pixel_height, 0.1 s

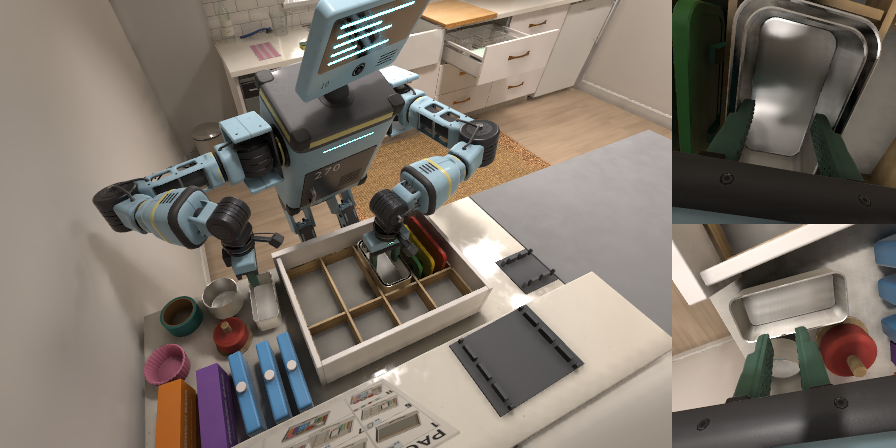R -244 665 452, 0 100 0, 27 0 -96, 22. L 93 737 538, 0 100 0, -92 0 -40, 54. Base. Camera 802, -4 73 68, 100 6 0

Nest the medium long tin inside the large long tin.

R253275137 L383260063500500499490 B500500500
